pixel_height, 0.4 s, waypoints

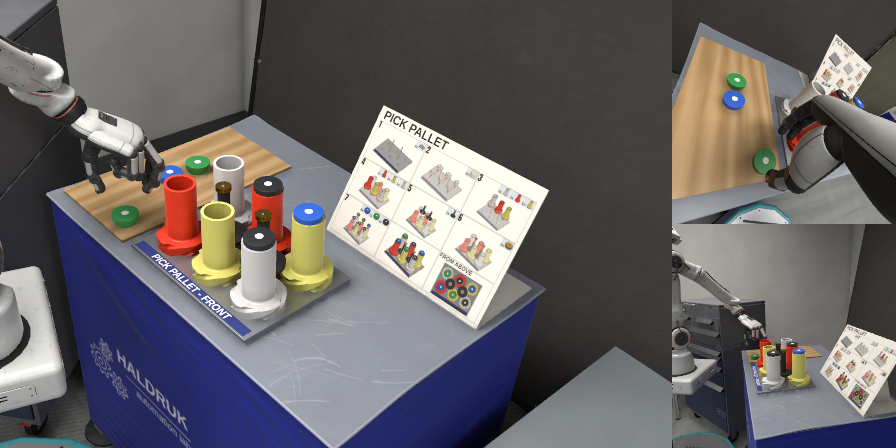R -391 943 1406, 1 100 0, 98 -1 22, 74, tips 22 19 177, 34 114 178, 9 114 178, -14 57 94, -31 56 84. Base. Camera 1053, 4 59 81, 100 -6 0

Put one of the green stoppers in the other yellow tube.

R122197070500501501501t499500500i500500500m500500500r500501500l500500500 B501500500
